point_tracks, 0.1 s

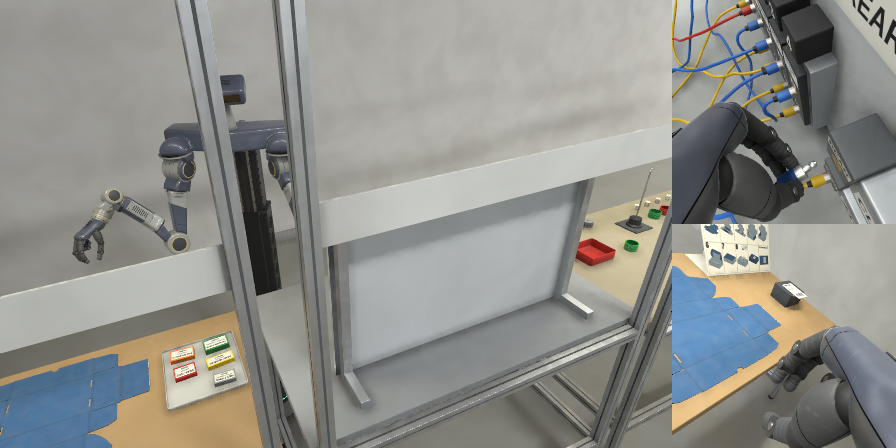R -871 122 1575, 11 98 16, -64 19 -74, 28, tips 15 25 124, 24 68 125, 6 68 125, -10 40 66, -21 39 59. L 175 215 1460, -2 100 6, -90 0 -43, 9, tips 16 -33 125, 21 -57 126, 5 -56 125, -10 -43 56, -22 -42 51. Base. Camera 1917, -5 -88 -48
0: (84.7, 224.3, 1.555)
1: (98.4, 255.5, 1.592)
2: (84.4, 258.9, 1.557)
3: (0.015, 0.025, 0.124)
4: (0.024, 0.068, 0.125)
5: (0.006, 0.068, 0.125)
6: (-0.010, 0.040, 0.066)
7: (-0.021, 0.039, 0.059)
10: (389.0, 251.9, 1.453)
11: (384.2, 288.2, 1.453)
12: (391.6, 287.6, 1.466)
13: (0.016, -0.033, 0.125)
14: (0.021, -0.057, 0.126)
15: (0.005, -0.056, 0.125)
16: (-0.010, -0.043, 0.056)
17: (-0.022, -0.042, 0.051)
base: (0.000, 0.000, 0.000)

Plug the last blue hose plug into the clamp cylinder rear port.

0: (84.6, 224.3, 1.555)
1: (98.3, 255.5, 1.592)
2: (84.3, 258.8, 1.557)
3: (0.015, 0.025, 0.125)
10: (390.2, 252.9, 1.438)
11: (386.2, 289.3, 1.443)
12: (391.4, 288.9, 1.451)
13: (0.020, -0.060, 0.114)
14: (0.020, -0.039, 0.118)
15: (0.005, -0.048, 0.121)
17: (-0.021, -0.042, 0.051)
